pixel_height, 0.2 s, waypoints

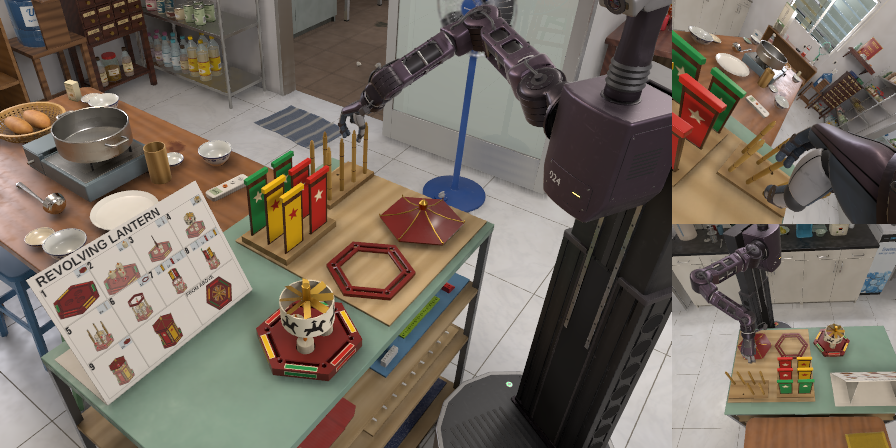R 40 808 1399, 0 100 0, -74 0 67, 30, tips 13 18 104, 20 60 106, 5 60 105, -9 34 55, -18 32 50. Base. Camera 1049, 0 62 78, 100 0 0

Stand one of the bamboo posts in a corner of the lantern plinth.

R357127234500516499501t500500500i500501500m500501500r500500500l500500500 B500500500
